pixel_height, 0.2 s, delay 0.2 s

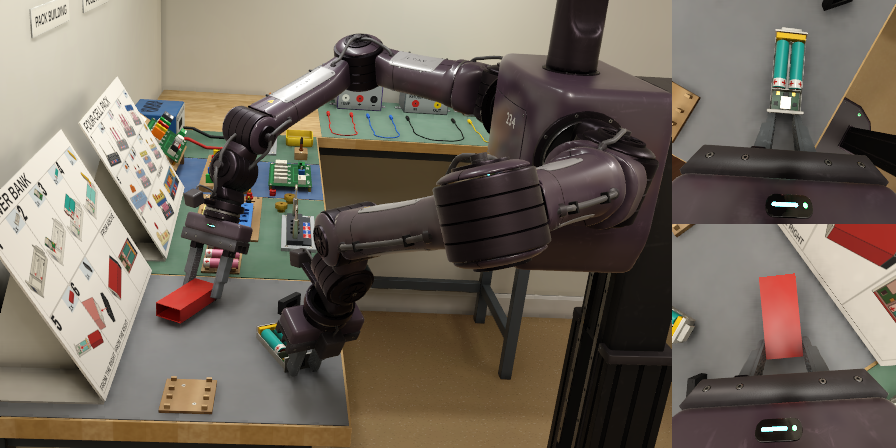R -186 611 1228, -19 91 -38, -89 0 45, 48. L -3 620 1014, -20 91 37, 88 0 48, 24. Base. Camera 639, 3 36 93, 100 -7 0

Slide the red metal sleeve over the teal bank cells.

R216274053500459500490 L303363019 B500500500
